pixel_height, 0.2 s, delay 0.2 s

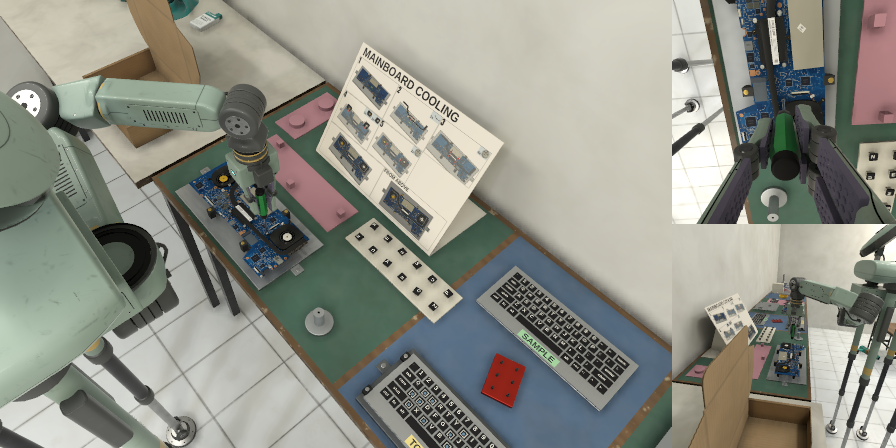R -157 827 658, 0 100 0, 81 0 58, 20. Base. Camera 974, 0 81 59, 100 0 0

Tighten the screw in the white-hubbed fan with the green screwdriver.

R260203146500614500480
